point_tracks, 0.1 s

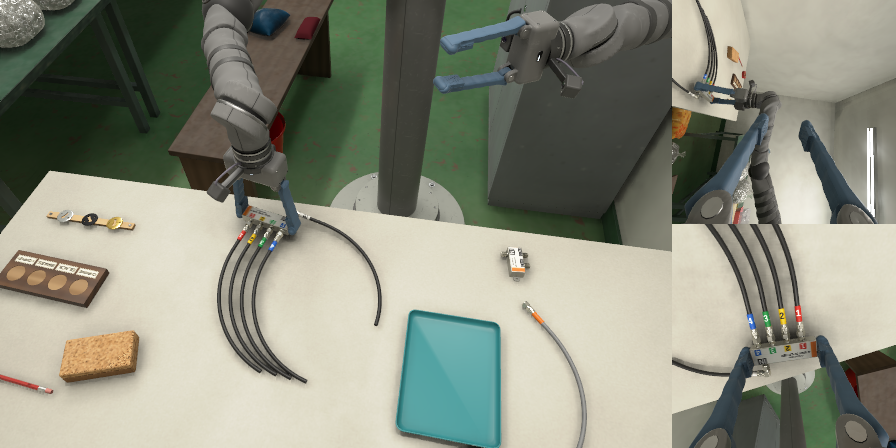R -131 -14 934, 3 62 78, -92 -28 27, 97. L 170 -238 730, -95 25 -20, 0 -64 -77, 50. Camera 753, -4 -62 -78
0: (256.8, 171.2, 0.840)
1: (294.1, 224.1, 0.918)
2: (240.3, 207.0, 0.949)
10: (518.4, 49.8, 0.755)
11: (452.9, 42.5, 0.704)
12: (444.7, 83.9, 0.757)

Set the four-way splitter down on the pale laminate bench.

0: (257.6, 174.6, 0.848)
1: (292.3, 226.3, 0.927)
2: (243.1, 210.7, 0.955)
10: (518.4, 49.9, 0.755)
11: (452.9, 42.3, 0.704)
12: (444.7, 83.9, 0.757)
